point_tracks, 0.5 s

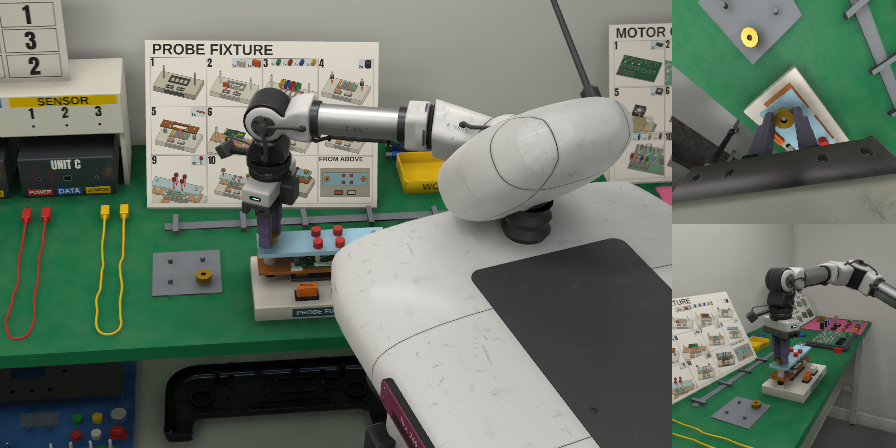R -107 17 1808, -3 81 59, 34 -55 76, 26. Camera 1205, 3 -80 -60
0: (268.2, 171.4, 1.737)
1: (263.3, 241.3, 1.790)
2: (274.3, 225.3, 1.826)

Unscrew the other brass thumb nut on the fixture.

0: (267.9, 171.3, 1.737)
1: (274.2, 240.6, 1.793)
2: (263.6, 225.9, 1.824)
